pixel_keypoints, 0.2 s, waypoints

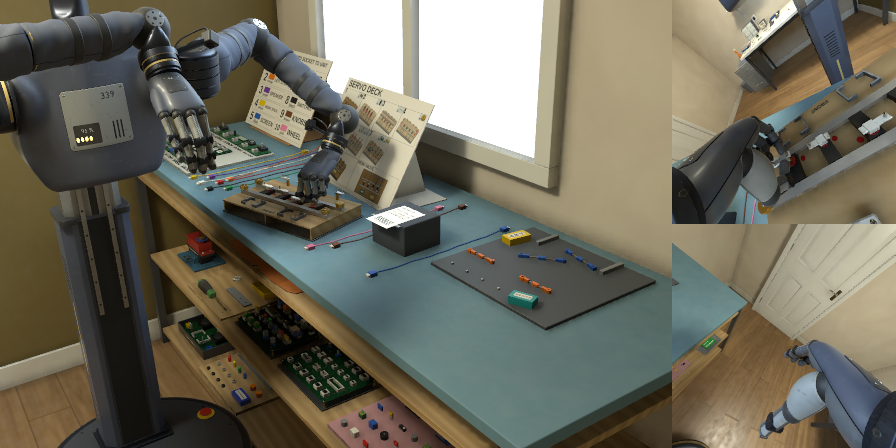R -235 -115 1243, 5 92 40, 53 31 -79, 96, tips 15 -12 123, 21 106 124, 4 106 125, -13 107 122, -28 104 102. L -57 -51 1855, 1 93 37, 67 -28 69, 1, tips 17 -34 106, 19 -57 107, 7 -44 65, -10 -42 57, -21 -41 52. Base. Camera 1544, -5 -92 -40

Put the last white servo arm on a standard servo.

R350289500346384500372409500t500500500 L475399502478467499474470502t500498499i501503499m500500500r500500500l500500500 B500500500
